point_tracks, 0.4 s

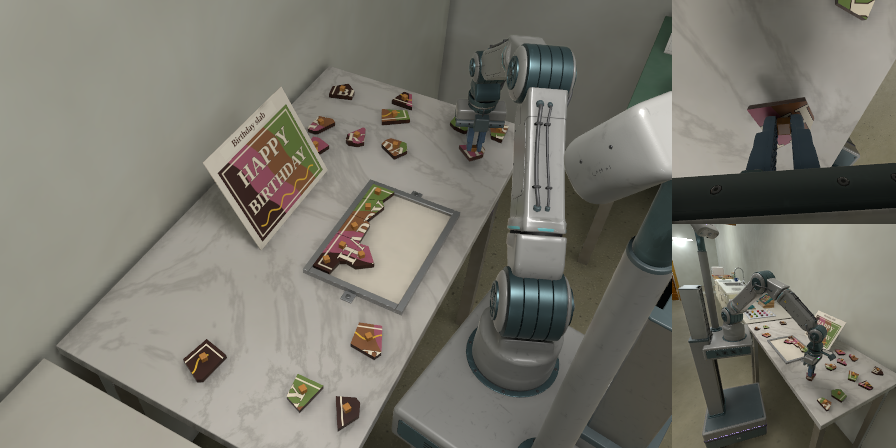R 336 -191 1630, 0 68 73, 100 5 -5, 12. Base. Camera 1124, 0 -68 -73
0: (480.9, 104.3, 1.542)
1: (466.5, 144.1, 1.631)
2: (479.9, 144.7, 1.629)
base: (0.000, 0.000, 0.000)

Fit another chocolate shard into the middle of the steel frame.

0: (456.6, 122.5, 1.466)
1: (443.3, 164.1, 1.552)
2: (456.4, 162.6, 1.556)
